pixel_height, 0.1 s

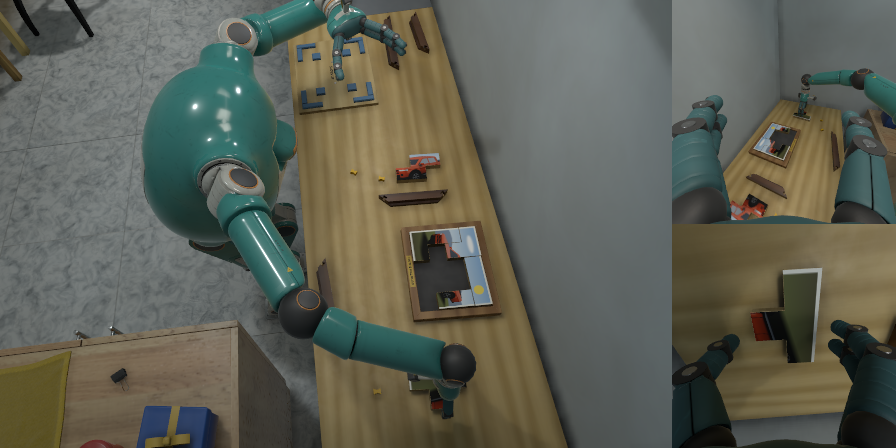R 160 1170 211, 0 100 1, -3 -1 100, 101, tips 0 -60 146, 12 59 147, -12 59 146. L 21 756 814, 44 15 -89, -90 6 -43, 126, tips 0 75 145, 12 -74 147, -12 -74 147. Base. Camera 1228, -6 87 48, 100 7 0

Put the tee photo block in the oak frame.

R440386054500500500501t500500500i500500500m500500500 L369059471500500500500 B500500500
